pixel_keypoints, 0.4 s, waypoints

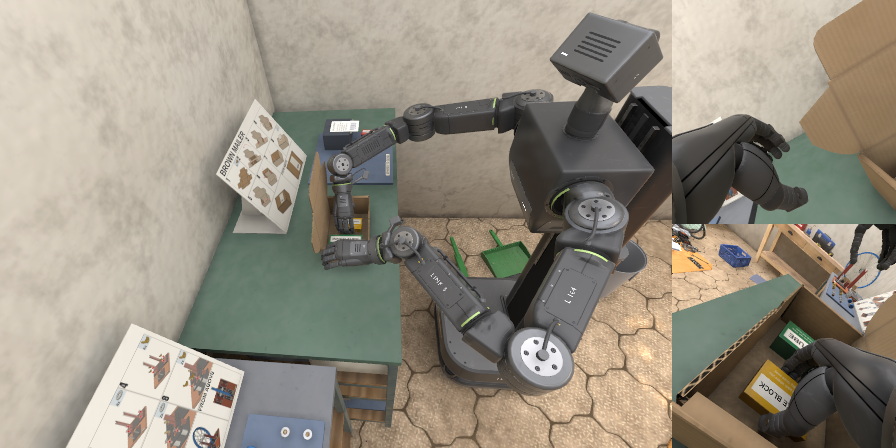R 52 2 1097, 20 65 73, -7 75 -65, 46, tips 13 8 105, 17 67 105, 3 66 106, -11 66 102, -24 70 92. L 6 85 828, -34 42 84, 94 23 26, 44, tips 12 -11 105, 18 -68 106, 4 -68 106, -10 -68 103, -23 -70 91. Base. Camera 844, -10 -66 -75

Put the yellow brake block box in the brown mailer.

R508461500515485506514515494t500492499i500510500m500514499r500511500l501509498 L520522500514553501488544499t500500500i500500500m500500500r500500500l500500500 B500500500
